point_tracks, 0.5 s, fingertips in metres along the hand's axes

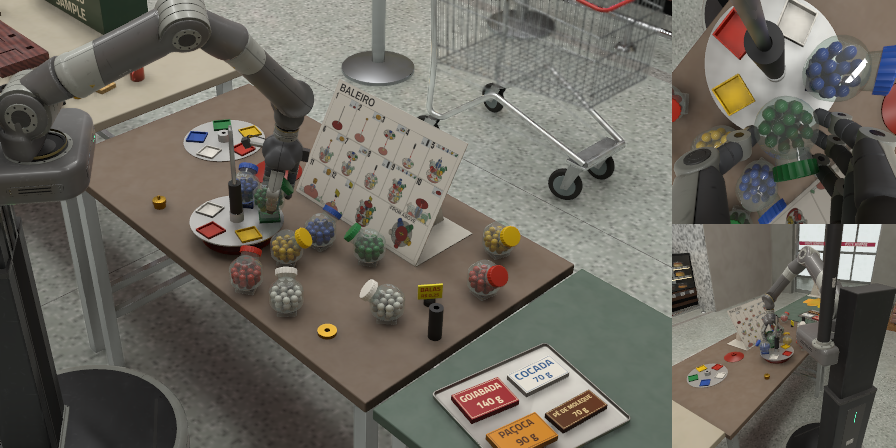R -153 -71 2498, -18 80 57, 12 -56 82, 66, tips 0 -44 175, 30 45 178, 0 46 178, -30 29 176. Base. Camera 1493, -1 -82 -58
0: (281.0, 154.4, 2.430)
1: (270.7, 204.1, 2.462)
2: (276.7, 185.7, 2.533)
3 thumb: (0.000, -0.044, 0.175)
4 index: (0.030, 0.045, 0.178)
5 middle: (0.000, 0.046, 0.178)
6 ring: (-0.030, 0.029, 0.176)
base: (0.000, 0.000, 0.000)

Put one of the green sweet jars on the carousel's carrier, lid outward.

0: (281.5, 158.4, 2.435)
1: (271.7, 206.3, 2.474)
2: (276.6, 191.0, 2.533)
3 thumb: (0.000, -0.020, 0.170)
4 index: (0.030, 0.027, 0.176)
5 middle: (0.000, 0.026, 0.175)
